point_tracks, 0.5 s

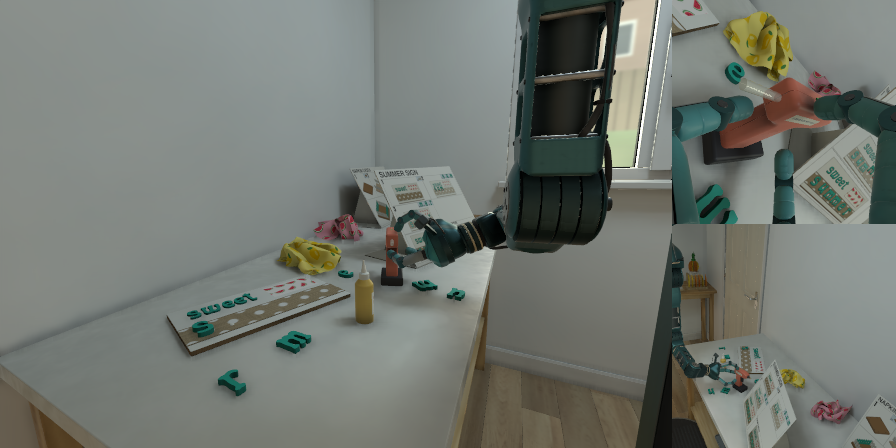R 148 47 743, -64 8 76, 62 -53 58, 57, tips 0 -37 146, 32 18 145, -31 18 145. Base. Camera 287, -3 -98 -19
0: (444.8, 241.7, 0.651)
1: (389.7, 252.9, 0.720)
2: (406.3, 234.2, 0.765)
3: (0.000, -0.037, 0.146)
4: (0.032, 0.018, 0.145)
5: (-0.031, 0.018, 0.145)
base: (0.000, 0.000, 0.000)

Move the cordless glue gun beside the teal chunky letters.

0: (443.5, 229.9, 0.629)
1: (398.4, 259.7, 0.704)
2: (420.3, 250.0, 0.743)
3: (0.000, -0.033, 0.136)
4: (0.034, 0.019, 0.146)
5: (-0.028, 0.016, 0.136)
